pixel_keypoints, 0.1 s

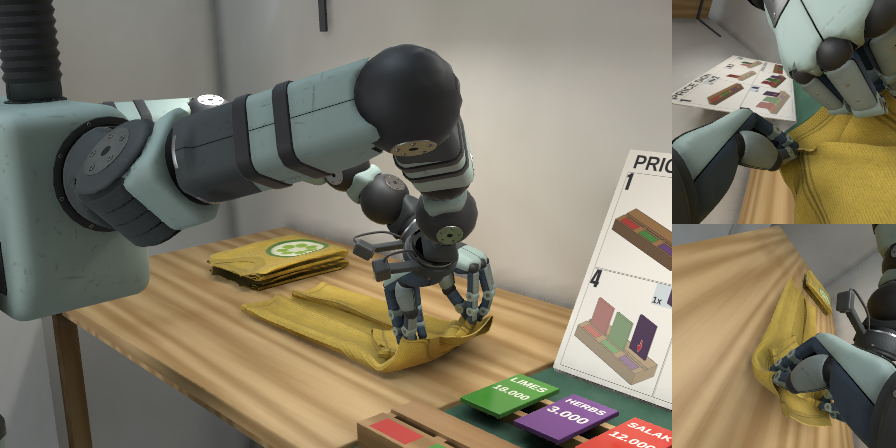R 88 142 1150, 6 97 23, -37 -19 91, 0, tips 11 34 104, 18 41 105, 2 41 105, -11 39 103. L 182 122 1213, 26 96 8, -78 16 61, 0, tips 11 -34 104, 18 -40 105, 2 -41 106, -11 -38 102. Base. Camera 465, -5 -97 -23

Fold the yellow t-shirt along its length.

R558516507565655506559649505t507538476i497478487m502489494r500500500 L607494506623622506635620506t507464477i496523486m503513492r500500500 B500500500
